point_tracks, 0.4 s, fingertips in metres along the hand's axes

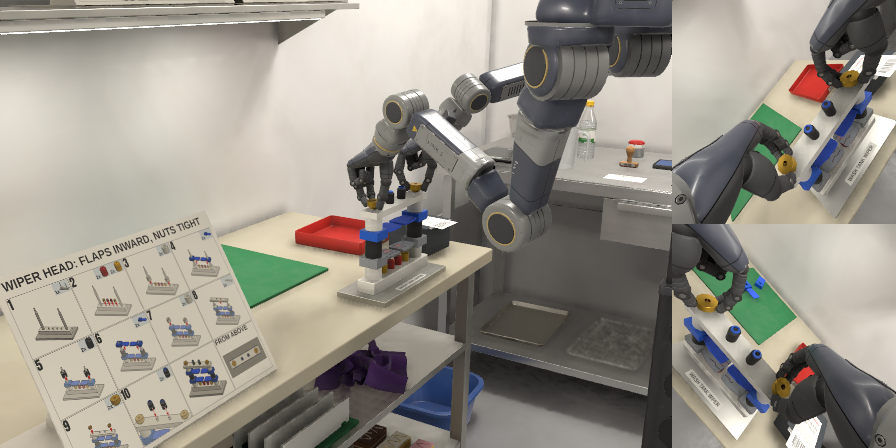R 180 -88 1812, 1 96 28, -95 -8 30, 22, tips 16 29 124, 24 66 125, 6 65 125, -10 40 58, -21 40 53. L 80 -47 1668, 0 96 28, 56 23 -79, 22, tips 14 -28 124, 24 -65 126, 6 -64 125, -10 -41 57, -22 -41 52. Base. Camera 1509, 0 -96 -28
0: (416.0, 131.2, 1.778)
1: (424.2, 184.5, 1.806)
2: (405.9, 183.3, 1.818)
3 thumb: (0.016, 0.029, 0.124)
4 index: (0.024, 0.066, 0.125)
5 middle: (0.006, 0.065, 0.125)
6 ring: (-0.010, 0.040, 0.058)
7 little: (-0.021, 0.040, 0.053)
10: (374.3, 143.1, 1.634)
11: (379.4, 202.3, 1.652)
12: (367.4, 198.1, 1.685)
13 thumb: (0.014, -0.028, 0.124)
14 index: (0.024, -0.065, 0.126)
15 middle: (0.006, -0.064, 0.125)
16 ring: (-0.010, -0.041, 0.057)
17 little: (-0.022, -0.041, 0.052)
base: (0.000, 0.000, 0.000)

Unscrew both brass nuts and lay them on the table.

0: (415.8, 130.9, 1.780)
1: (420.5, 183.3, 1.816)
2: (408.9, 183.9, 1.811)
3 thumb: (0.015, 0.042, 0.120)
4 index: (0.023, 0.059, 0.123)
5 middle: (0.006, 0.060, 0.123)
6 ring: (-0.011, 0.041, 0.057)
7 little: (-0.021, 0.041, 0.051)
10: (374.3, 142.7, 1.636)
11: (379.4, 200.4, 1.664)
12: (367.5, 199.0, 1.675)
13 thumb: (0.017, -0.042, 0.120)
14 index: (0.023, -0.057, 0.124)
15 middle: (0.005, -0.058, 0.123)
17 little: (-0.021, -0.041, 0.051)
